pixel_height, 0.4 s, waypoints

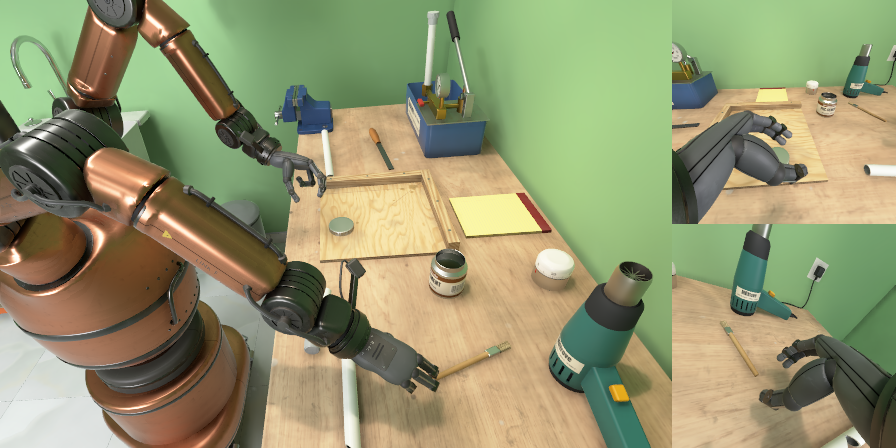R 74 512 291, 35 90 25, 75 -11 -66, 44, tips 12 11 104, 20 67 106, 5 67 106, -8 34 55. L -92 446 660, 25 66 -71, -95 1 -33, 39, tips 12 -13 105, 20 -65 106, 5 -65 106, -9 -34 55. Camera 573, -5 63 78, 100 7 0

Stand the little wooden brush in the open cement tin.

R443383047494526498501t500500500i500501500m500501500r500500500 L305179140493493499501t500500500i500500500m500500499r500500500
